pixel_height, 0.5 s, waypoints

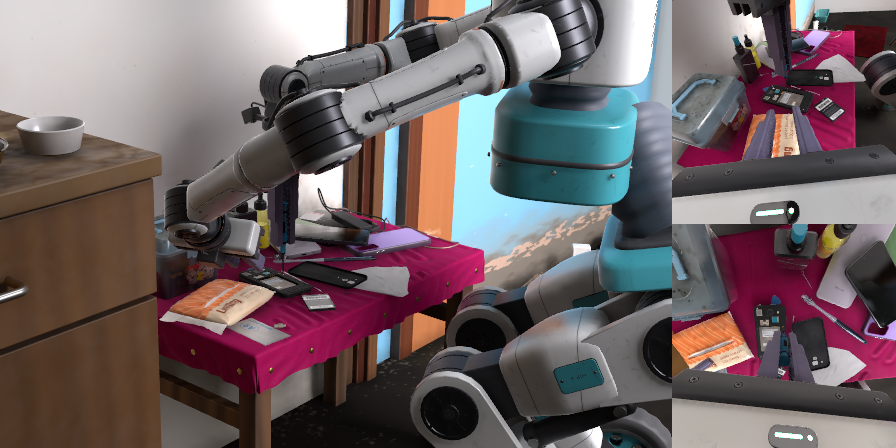R -76 630 1778, 0 100 1, 83 0 56, 13. L -127 625 1650, 25 57 78, 95 0 -30, 30. Base. Camera 706, 1 32 95, 100 -2 0

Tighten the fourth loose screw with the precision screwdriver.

R284238072499632501487 L245260080 B500500500
